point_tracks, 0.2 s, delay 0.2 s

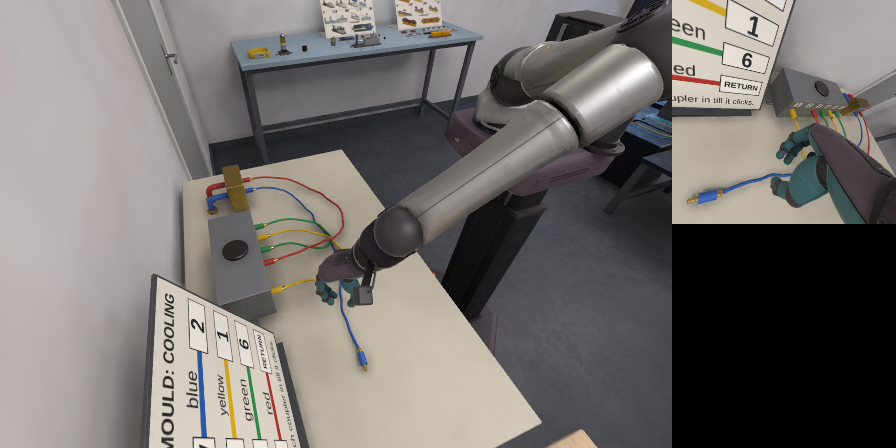R 10 154 627, 12 74 67, -92 -17 35, 25, tips 15 27 124, 23 67 125, 6 67 125, -10 40 66, -21 39 59. Base. Camera 648, -1 -71 -70
0: (332.6, 260.0, 0.547)
1: (350.6, 301.4, 0.619)
2: (329.9, 295.8, 0.635)
3: (0.015, 0.027, 0.124)
4: (0.023, 0.067, 0.125)
5: (0.006, 0.067, 0.125)
6: (-0.010, 0.040, 0.066)
7: (-0.021, 0.039, 0.059)
base: (0.000, 0.000, 0.000)

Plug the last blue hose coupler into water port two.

0: (347.6, 279.4, 0.523)
1: (361.5, 314.6, 0.606)
2: (338.4, 314.7, 0.609)
3: (0.015, 0.026, 0.124)
5: (0.006, 0.067, 0.126)
